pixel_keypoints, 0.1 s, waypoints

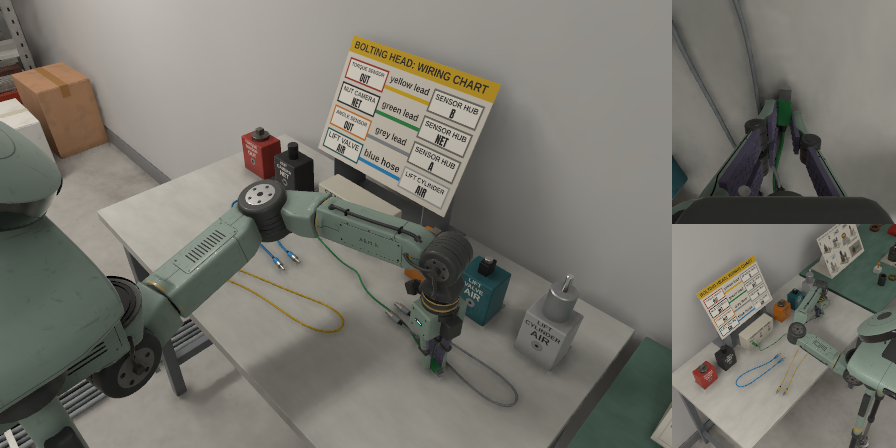R 181 254 942, 1 81 59, -87 30 -39, 13. Base. Camera 801, 1 -78 -62

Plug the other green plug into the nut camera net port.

R600631500597693497589700502 B500500500
